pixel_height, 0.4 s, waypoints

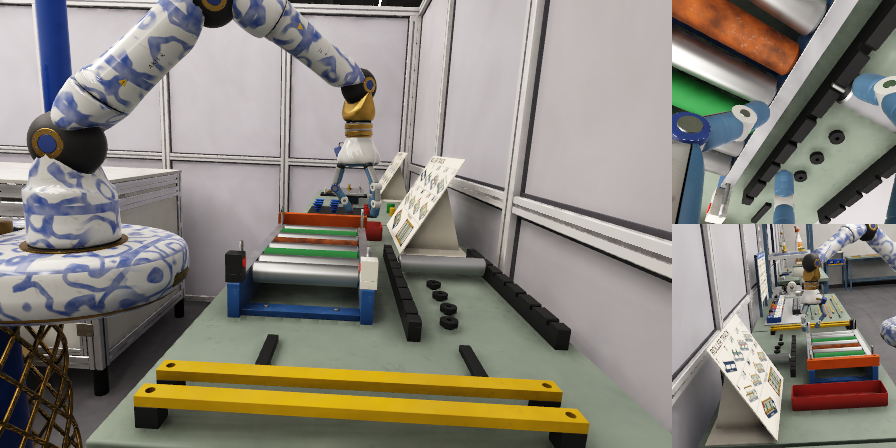R 56 129 877, 5 100 1, 100 -5 -4, 80, tips 0 -21 146, 54 31 146, -53 31 147. Base. Camera 286, 1 19 98, 100 -4 0

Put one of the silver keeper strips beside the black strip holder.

R356231100500500500501t500501500i500500500m500500500
